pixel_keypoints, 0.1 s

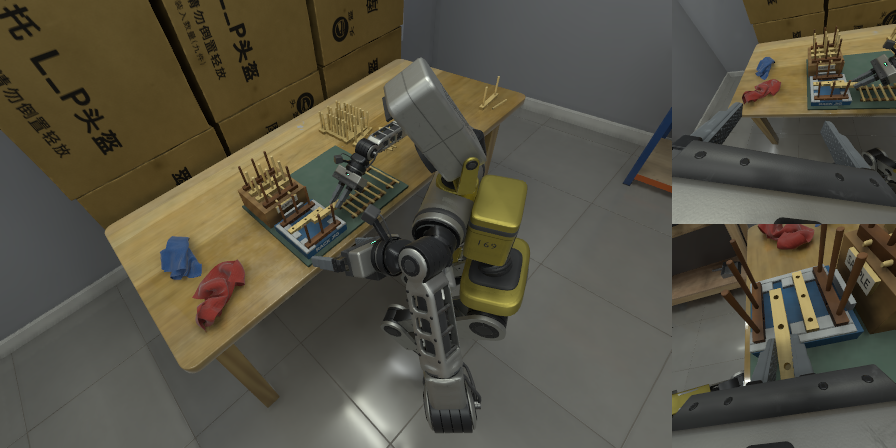R -1 -72 1185, -50 85 15, -67 -49 57, 20. L 9 57 713, -63 1 78, 75 -28 60, 110. Base. Camera 912, -13 -66 -74

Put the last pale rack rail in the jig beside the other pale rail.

R505434485490482490486478481 L545545500 B500500500
